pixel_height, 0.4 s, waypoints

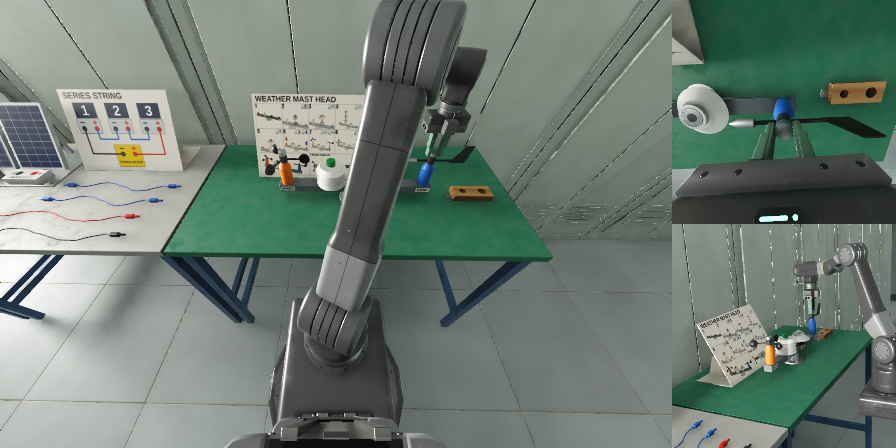R 308 392 626, 0 100 0, 100 0 2, 24. Base. Head 0 50. Camera 588, 0 77 64, 100 0 0

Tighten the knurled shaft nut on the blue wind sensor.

R433151194500611500476 B500500500
